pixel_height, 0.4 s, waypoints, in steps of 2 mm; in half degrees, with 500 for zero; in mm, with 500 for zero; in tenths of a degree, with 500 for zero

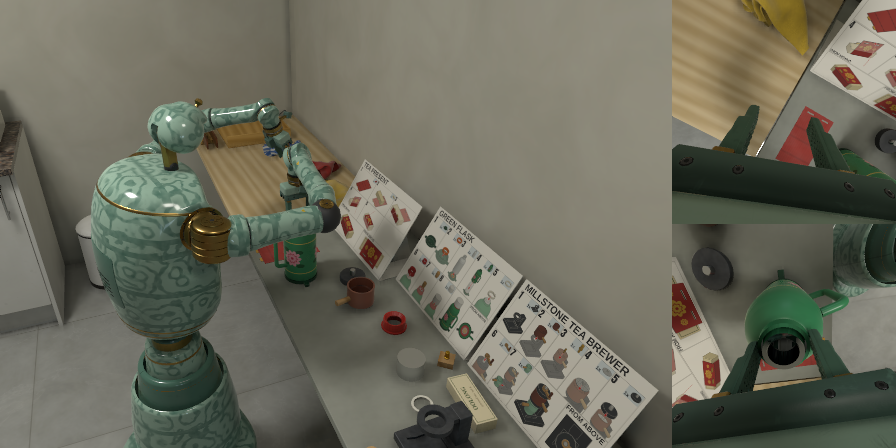R -113 904 1564, 0 100 0, -89 0 -46, 57. L -178 835 1877, 28 93 24, 64 0 -76, 58. Base. Camera 1908, 1 51 86, 100 -1 0

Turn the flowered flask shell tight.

R298214501500571500491 L285156536 B500500500
